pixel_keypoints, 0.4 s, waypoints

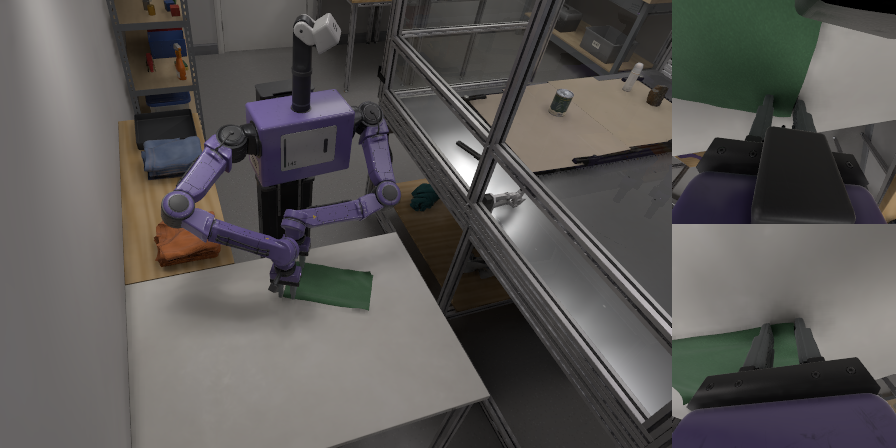R -164 233 1621, -2 72 70, -99 -13 10, 32. L -140 141 1717, -3 72 70, -99 -13 9, 31. Base. Camera 1329, 7 -71 -70

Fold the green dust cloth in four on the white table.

R452568501459604501448602500 L461524501457558500468560501 B500500500
